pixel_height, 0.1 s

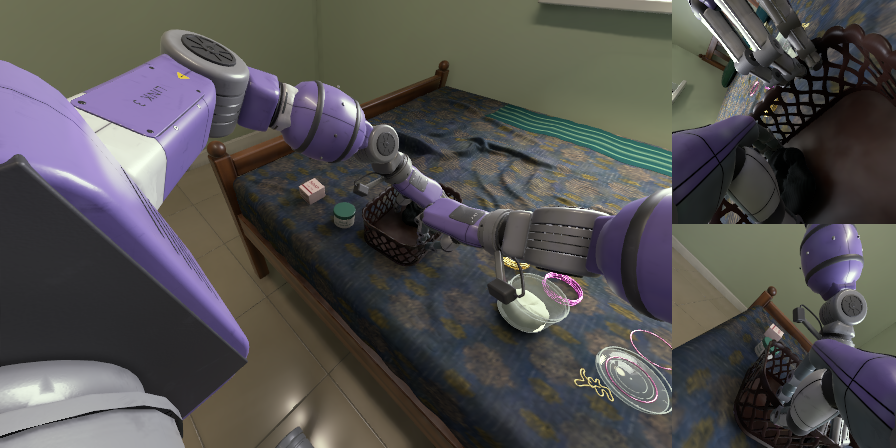R 172 379 319, -4 94 34, -65 -28 71, 0, tips 15 37 124, 21 51 126, 5 51 124, -13 54 121. L 196 430 445, 19 93 32, -88 2 47, 84, tips 15 3 125, 21 -97 125, 4 -97 125, -13 -97 122. Camera 459, 0 72 69, 100 0 0

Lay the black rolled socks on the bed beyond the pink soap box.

R425240080500500500500t500514495i499495498m499498499r501497499 L417214030500500500494t500495500i500505500m500506500r500505500
